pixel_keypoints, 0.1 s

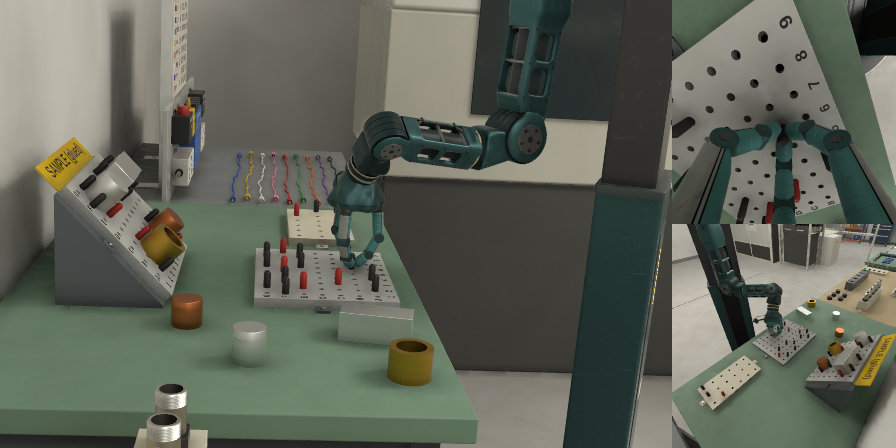R 29 61 1674, -6 97 24, 58 23 -78, 6, tips 0 -13 151, 9 5 152, -9 5 151. Base. Camera 499, 6 -97 -24

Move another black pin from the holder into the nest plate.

R519453500512549499518554502t500508496i491493493m510493494 B500500500
